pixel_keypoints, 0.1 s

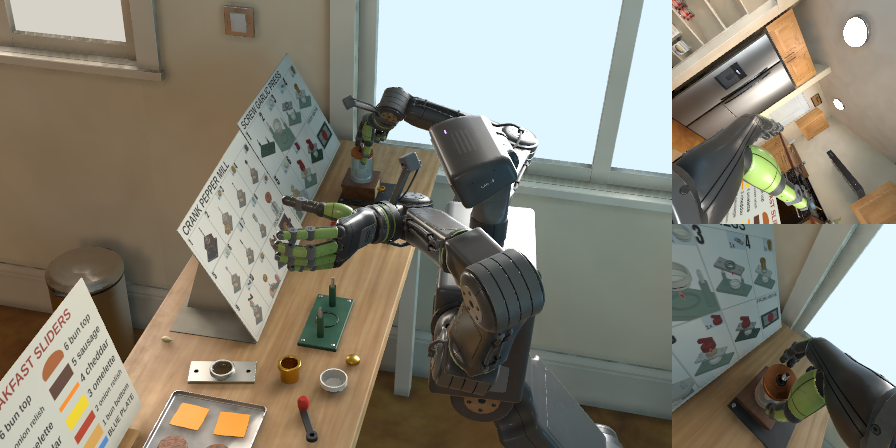R 68 -185 2343, -24 80 55, -5 -58 81, 65, tips 15 7 124, 24 87 125, 7 87 126, -10 41 63, -22 40 56. L -71 -6 1354, -98 -17 -7, 2 -48 88, 96, tips 15 12 123, 21 -106 124, 4 -106 125, -13 -107 122, -28 -104 102. Base. Camera 1291, 1 -83 -56

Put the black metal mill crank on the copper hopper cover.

R538326499527400500524376498t500500500i500500500m500501500r500500502l500500502 L531512500453465500448521500 B500500500
